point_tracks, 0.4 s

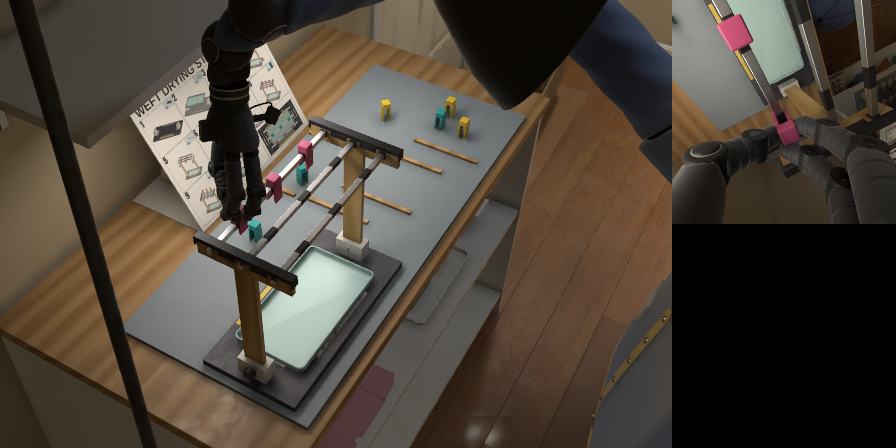R -165 -29 1389, -3 88 47, 51 42 -75, 5, tips 0 -15 176, 15 20 178, -15 6 176. Base. Camera 1318, 0 -70 -71
0: (229.9, 135.5, 1.332)
1: (229.0, 202.0, 1.398)
2: (235.6, 208.3, 1.379)
3: (0.000, -0.015, 0.176)
4: (0.015, 0.020, 0.178)
5: (-0.015, 0.006, 0.176)
base: (0.000, 0.000, 0.000)

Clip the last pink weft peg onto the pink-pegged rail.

0: (230.9, 140.5, 1.339)
1: (230.6, 207.0, 1.403)
2: (235.8, 212.1, 1.388)
3: (0.000, -0.009, 0.173)
4: (0.015, 0.012, 0.176)
5: (-0.015, 0.005, 0.176)
